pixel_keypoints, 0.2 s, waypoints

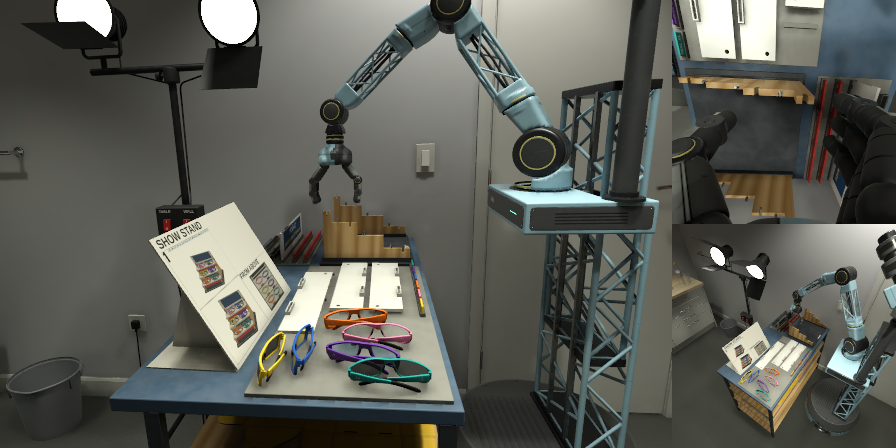R 0 -92 1418, 2 99 13, -99 0 11, 117, tips 0 -71 176, 30 65 178, 0 69 178, -30 65 178. Base. Camera 452, -3 -98 -22

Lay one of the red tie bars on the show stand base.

R495406515513459517478458515t500507500i500489500m500489500r500489500 B500500500
